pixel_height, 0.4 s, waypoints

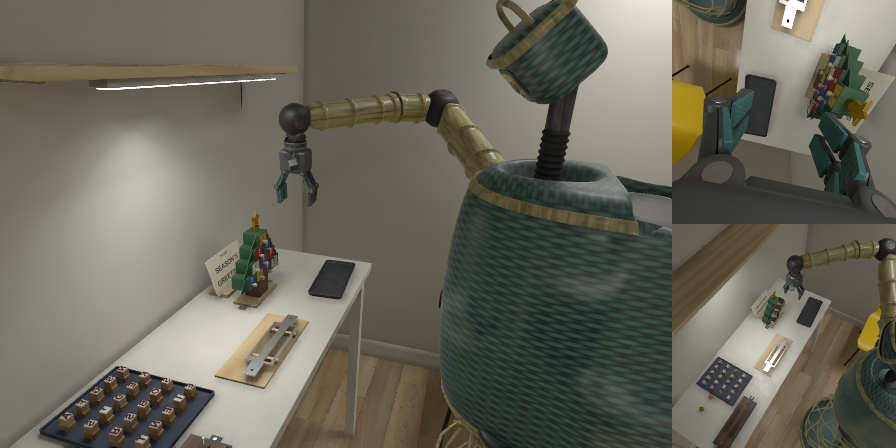R -102 382 1266, 2 100 10, -96 0 29, 80. Base. Camera 722, 1 34 94, 100 -3 0

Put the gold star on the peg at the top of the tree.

done
